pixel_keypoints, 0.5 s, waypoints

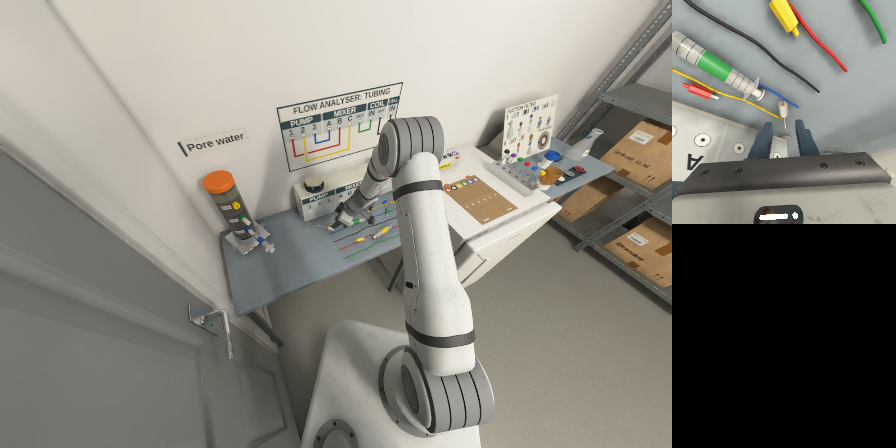R 0 -6 945, -46 41 79, -34 74 -58, 32. Camera 802, 0 -62 -79

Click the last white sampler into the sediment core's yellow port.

R509487546
